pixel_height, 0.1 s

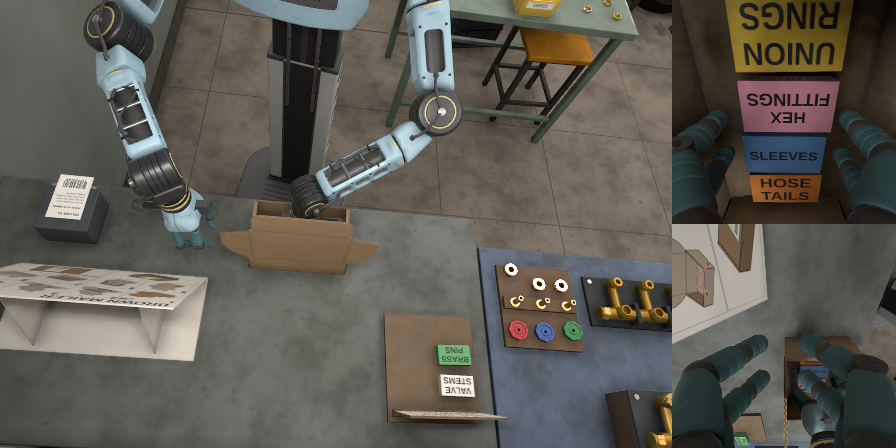R -179 878 409, 18 98 -1, 4 0 100, 26, tips 18 -21 131, 19 21 131, -19 21 131, -19 -21 131. L 29 1038 477, -5 100 1, -4 0 -100, 94, tips 19 55 131, 19 -55 131, -19 -55 131, -19 55 131. Base. Camera 1062, 10 89 45, 99 -12 0

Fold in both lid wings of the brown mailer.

R199232184500500500501t500500500i500501499m500501500r500500500 L298234056500500500501t500500500i500499500m500500500r500500500 B500500500
